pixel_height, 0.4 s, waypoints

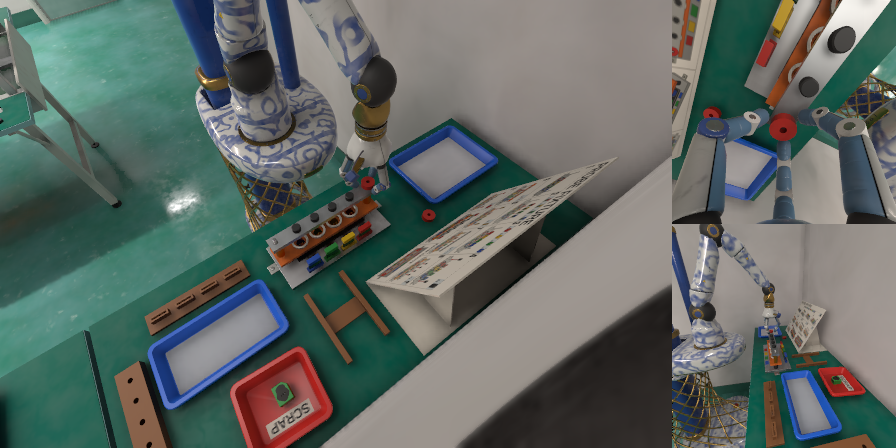R 43 556 460, 0 100 1, -58 -1 82, 40, tips 0 -28 147, 24 13 146, -24 14 146. Base. Camera 678, -5 85 53, 100 5 0

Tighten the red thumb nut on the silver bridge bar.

R367181122500500500494t500506500i497498500m505497500 B500500500
